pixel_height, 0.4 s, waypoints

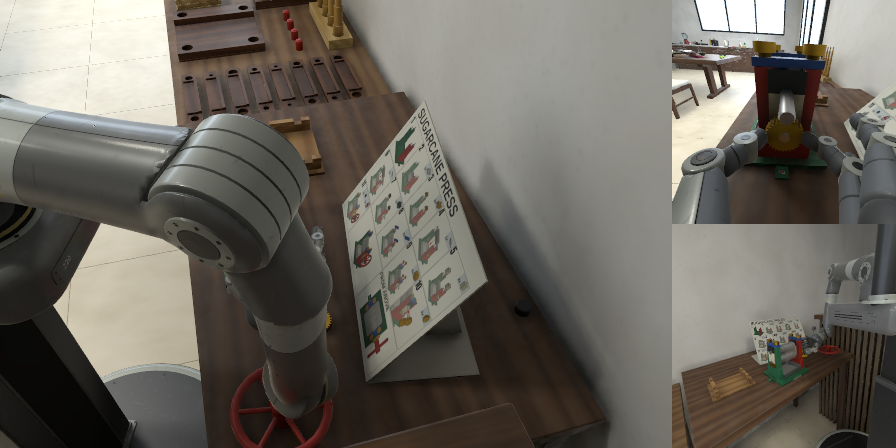R -119 750 620, -26 21 94, 97 0 26, 44, tips 0 -34 175, 30 94 176, 0 33 177, -30 95 176. Base. Camera 845, 0 73 69, 100 0 0

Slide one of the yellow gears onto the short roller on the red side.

R266253096500500500485t500522493m500470489r500500500
